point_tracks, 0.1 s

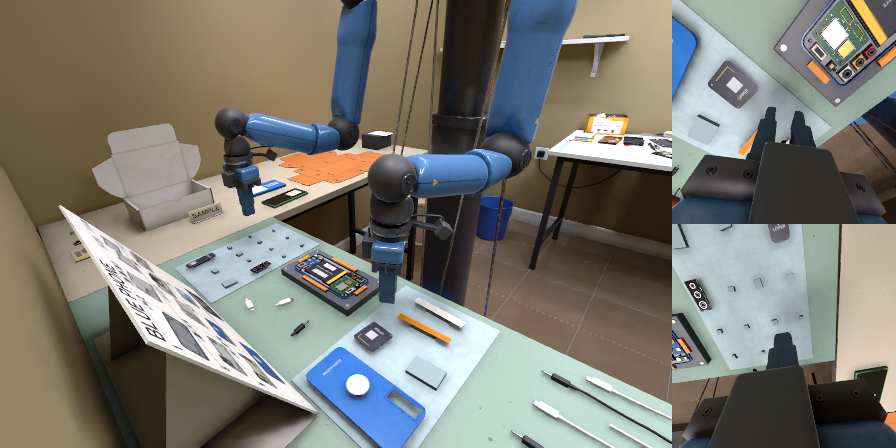R -233 -37 870, 5 89 46, -71 -29 64, 0. L 98 126 615, 5 89 46, 25 -46 85, 22. Base. Camera 1252, -6 -89 -46
0: (239.0, 165.3, 0.815)
1: (249.5, 210.1, 0.863)
2: (245.5, 208.1, 0.876)
10: (388.8, 234.4, 0.559)
11: (388.3, 283.1, 0.633)
12: (385.8, 297.2, 0.597)
base: (0.000, 0.000, 0.000)

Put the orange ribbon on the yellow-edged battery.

0: (239.0, 165.4, 0.815)
1: (249.5, 210.1, 0.863)
2: (245.4, 208.2, 0.876)
10: (414.7, 245.3, 0.528)
11: (414.9, 296.3, 0.598)
12: (406.1, 310.2, 0.567)
